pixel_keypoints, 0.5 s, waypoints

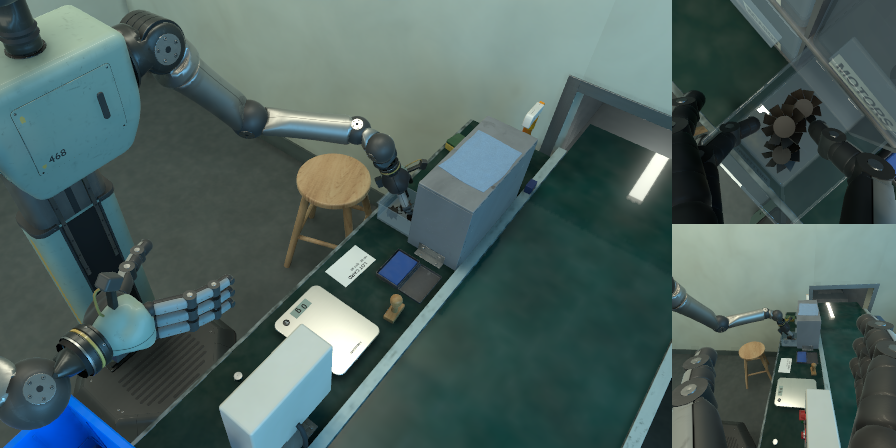R -213 66 784, 52 -52 67, 85 41 -34, 126, tips 0 -75 145, 23 74 147, 0 74 147, -23 74 147. L 206 -64 1634, 39 57 72, 10 76 -65, 46, tips 0 33 145, 23 -78 145, 0 -30 146, -23 -78 145. Camera 1253, 3 -65 -76

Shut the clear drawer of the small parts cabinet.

R278652500308536500387605500 L549399483567456475565429481t500504500i500477485m500495500r500477485
